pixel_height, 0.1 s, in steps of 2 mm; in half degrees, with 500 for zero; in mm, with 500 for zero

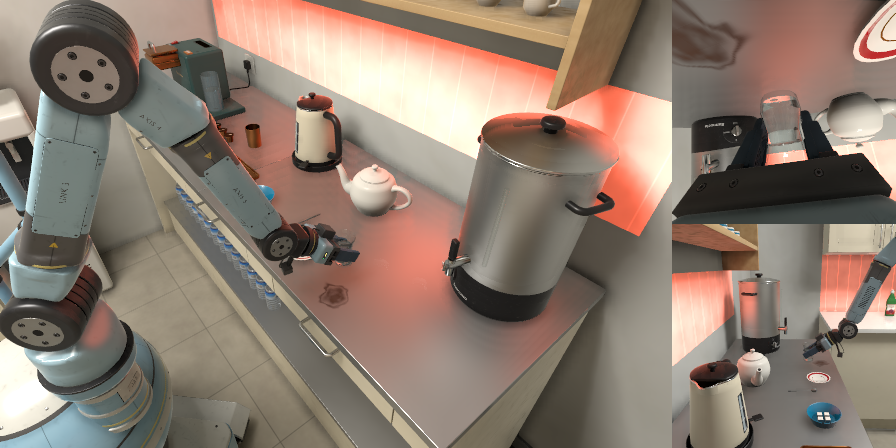R 18 685 746, 70 58 43, -52 0 85, 45. Camera 1608, -1 63 78, 100 1 0

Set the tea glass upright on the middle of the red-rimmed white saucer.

R330240462501489500491
